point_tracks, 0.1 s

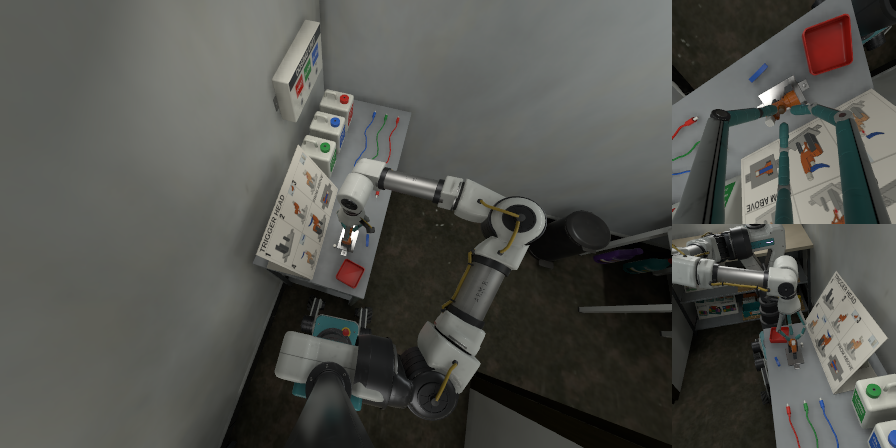R 49 25 912, 0 36 93, -97 21 -8, 24, tips 0 -18 200, 15 9 199, -16 9 199. Camera 986, 0 -36 -93
0: (349.9, 217.4, 0.801)
1: (353.8, 228.5, 0.914)
2: (342.4, 231.0, 0.911)
3: (0.000, -0.018, 0.200)
4: (0.015, 0.009, 0.199)
5: (-0.016, 0.009, 0.199)

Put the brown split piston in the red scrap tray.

0: (349.7, 219.7, 0.819)
1: (353.5, 230.3, 0.933)
2: (342.3, 232.8, 0.929)
3: (0.000, -0.018, 0.199)
4: (0.016, 0.010, 0.199)
5: (-0.016, 0.010, 0.200)
